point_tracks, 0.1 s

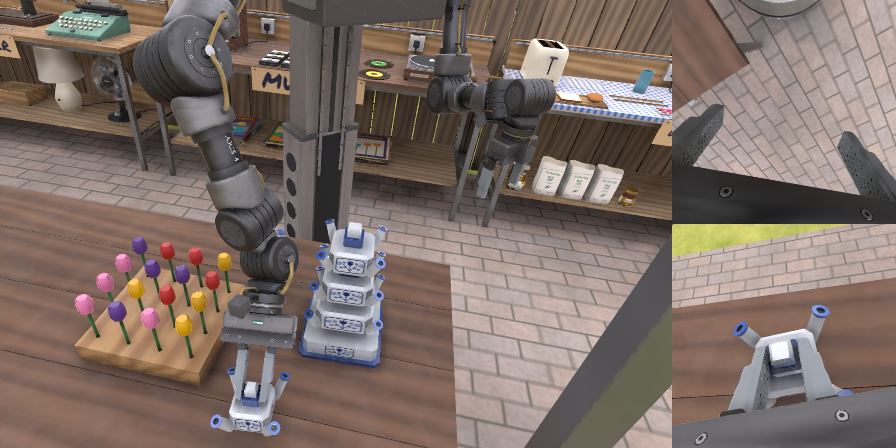R -131 260 643, -11 98 -15, -99 -10 3, 27. L 379 -90 961, -7 80 59, 82 -30 50, 110. Camera 691, 7 -81 -59
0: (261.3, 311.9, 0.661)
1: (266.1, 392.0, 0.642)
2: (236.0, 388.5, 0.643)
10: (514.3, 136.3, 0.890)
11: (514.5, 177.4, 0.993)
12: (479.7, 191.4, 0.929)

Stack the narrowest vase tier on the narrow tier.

0: (259.4, 287.2, 0.631)
1: (264.2, 369.7, 0.614)
2: (238.9, 367.9, 0.613)
10: (514.2, 136.1, 0.891)
11: (514.4, 177.2, 0.994)
12: (479.7, 191.2, 0.929)
